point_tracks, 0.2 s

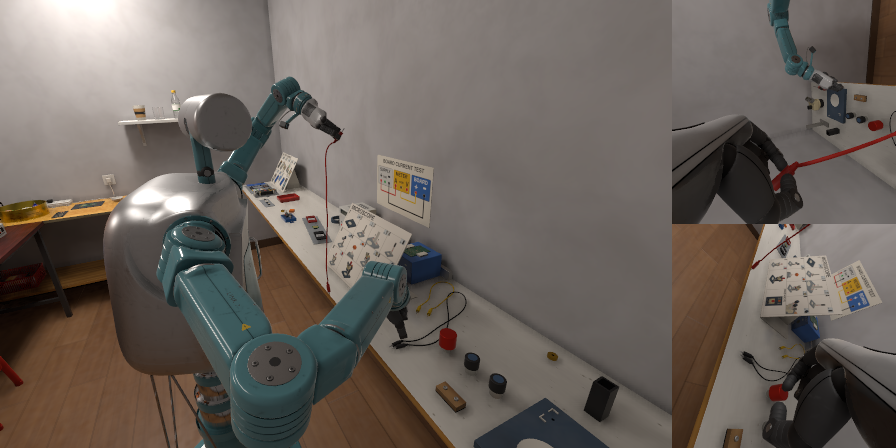R 155 241 738, 37 88 31, 10 -36 93, 8, tips 17 30 107, 18 63 108, 6 44 74. L 13 -250 945, 77 52 36, -20 -34 92, 1, tips 18 -35 107, 18 -56 108, 6 -45 63. Base. Camera 698, -4 -93 -36
0: (385.7, 285.3, 0.702)
1: (403.2, 332.3, 0.725)
2: (402.0, 324.1, 0.751)
3: (0.017, 0.030, 0.107)
4: (0.018, 0.063, 0.108)
5: (0.006, 0.044, 0.074)
10: (306.4, 111.5, 0.901)
11: (338.7, 137.4, 0.955)
12: (340.3, 138.1, 0.935)
13: (0.018, -0.035, 0.107)
14: (0.018, -0.056, 0.108)
15: (0.006, -0.045, 0.063)
base: (0.000, 0.000, 0.000)

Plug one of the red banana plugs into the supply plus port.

0: (385.7, 285.1, 0.702)
1: (403.2, 332.1, 0.726)
2: (402.0, 324.0, 0.751)
3: (0.017, 0.030, 0.106)
4: (0.018, 0.064, 0.108)
10: (306.4, 111.5, 0.902)
11: (338.7, 137.5, 0.955)
12: (340.2, 138.1, 0.936)
13: (0.018, -0.038, 0.105)
14: (0.019, -0.052, 0.106)
base: (-0.018, 0.062, -0.035)
